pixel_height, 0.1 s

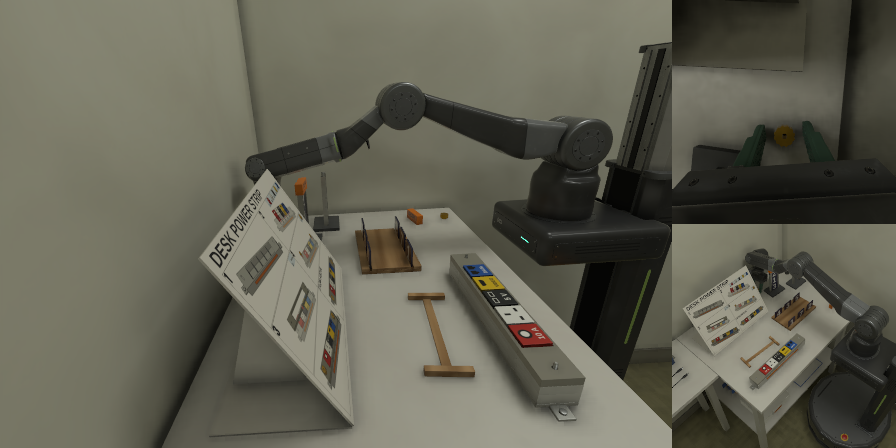R -185 401 805, 5 96 -29, -99 0 -16, 46. Base. Camera 418, -2 37 93, 100 6 0

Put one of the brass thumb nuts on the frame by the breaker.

R275253018500500500465 B500500500
